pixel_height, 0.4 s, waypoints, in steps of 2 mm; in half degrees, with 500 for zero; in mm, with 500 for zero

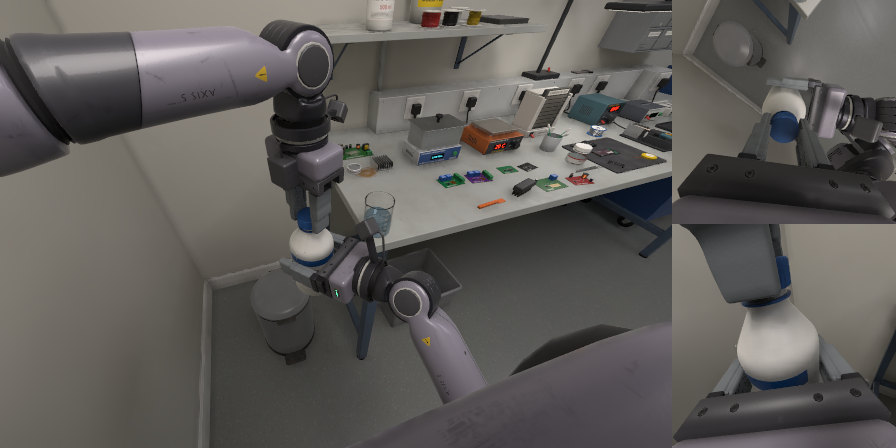R -59 359 320, -82 17 55, 56 -1 83, 76. L -41 265 307, 0 100 1, 76 1 -65, 36. Camera 1321, 0 68 74, 100 0 0

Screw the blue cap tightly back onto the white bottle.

R302249481500500501490 L308216527499603499490
